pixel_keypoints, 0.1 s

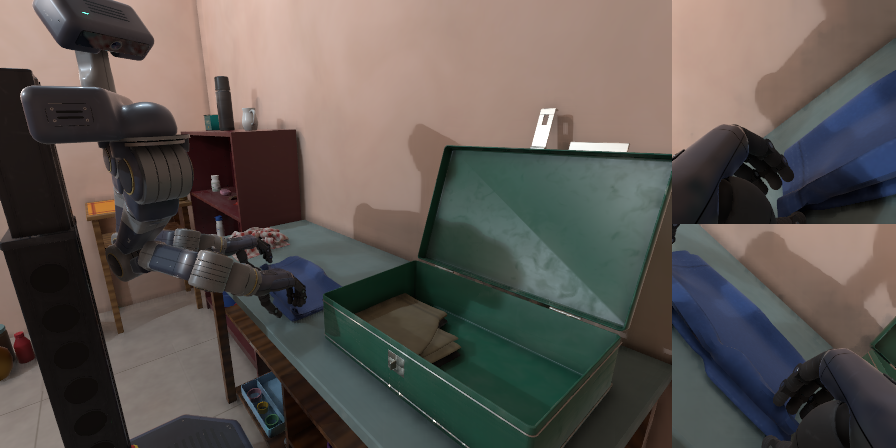R -121 195 840, 26 83 50, 61 -54 57, 29, tips 15 25 124, 21 69 126, 4 69 125, -13 70 122, -28 71 110. L -227 125 1095, 46 72 53, -67 67 -32, 29, tips 15 -25 124, 21 -69 125, 4 -69 125, -13 -70 122, -28 -72 109. Base. Camera 450, -3 -96 -28

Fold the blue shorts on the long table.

R429559495438629492455606498t500496500i500504500m500504500r500504500l500504500 L401515494418566493431546496t500504500i500496500m500496500r500496500l500496500 B500500500
